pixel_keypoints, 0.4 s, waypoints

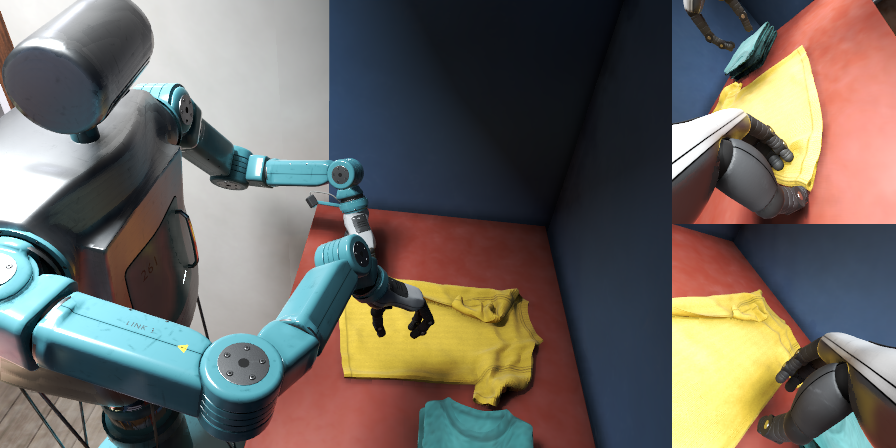R 111 189 980, -1 77 63, 99 -7 10, 42, tips 15 18 125, 21 75 125, 4 75 125. L 52 103 1255, 0 78 62, -43 -56 71, 32, tips 16 -24 124, 21 -71 125, 4 -71 125. Base. Camera 886, 1 -78 -63

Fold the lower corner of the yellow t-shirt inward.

R567584501542658500579652501t500500500i500500500m500500500 L523507499517559497526575503t500495500i500508500m500507500 B500500500
